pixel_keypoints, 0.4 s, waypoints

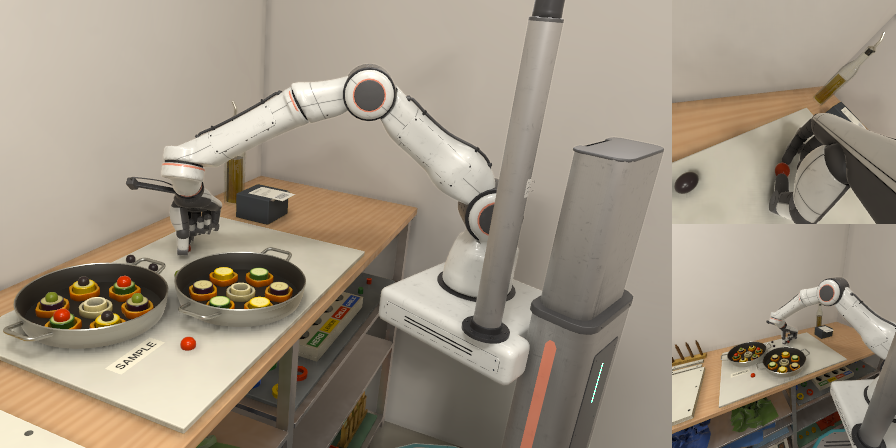R -368 65 1409, -9 93 35, -5 -36 93, 8, tips 24 44 154, 26 85 156, 9 62 92, -14 58 83, -30 58 75. Base. Camera 599, 8 -93 -35

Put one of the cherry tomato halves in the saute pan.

R353456489353527492354522487t500503499i501497499m500501499r500502499l500501499 B500500500
